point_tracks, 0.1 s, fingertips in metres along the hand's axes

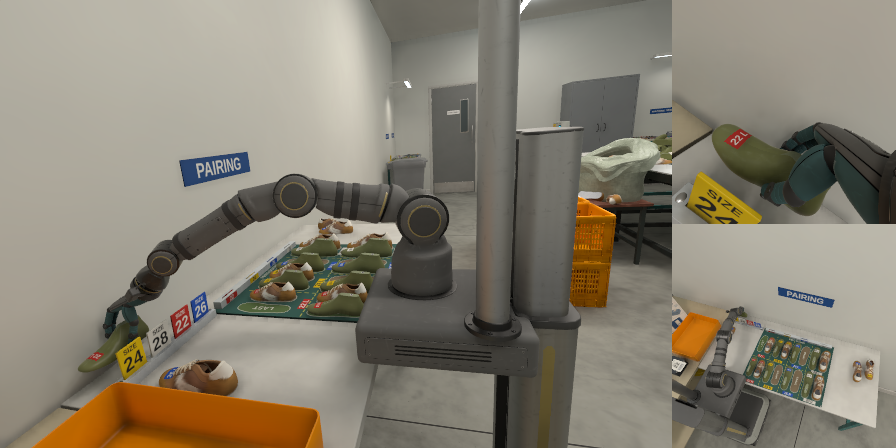R -477 256 763, -4 100 3, -96 -5 29, 36, tips 13 14 105, 18 62 105, 3 63 105. Base. Camera 464, -9 -97 -24
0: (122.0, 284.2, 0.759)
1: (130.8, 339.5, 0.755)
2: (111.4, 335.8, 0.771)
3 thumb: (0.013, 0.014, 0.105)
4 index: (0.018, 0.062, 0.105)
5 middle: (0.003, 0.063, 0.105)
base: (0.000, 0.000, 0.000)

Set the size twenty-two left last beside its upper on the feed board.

0: (144.5, 261.1, 0.778)
1: (148.6, 314.8, 0.775)
2: (137.1, 311.1, 0.794)
3 thumb: (0.015, 0.039, 0.098)
4 index: (0.018, 0.046, 0.101)
5 middle: (0.003, 0.054, 0.103)
